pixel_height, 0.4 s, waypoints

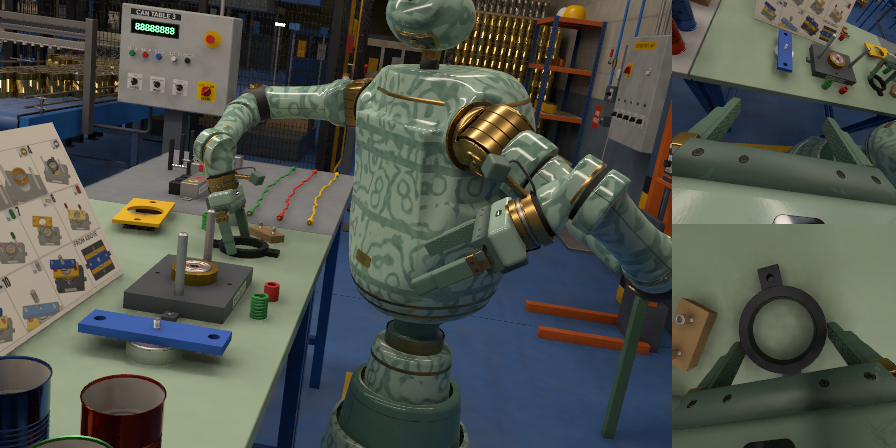R -158 450 1471, 34 94 -4, -12 0 -99, 110. L 153 255 837, -76 59 26, 23 -14 96, 110. Base. Camera 470, 3 25 97, 99 -13 0

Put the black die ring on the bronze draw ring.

R243242018500500500500 L429263215 B500500500
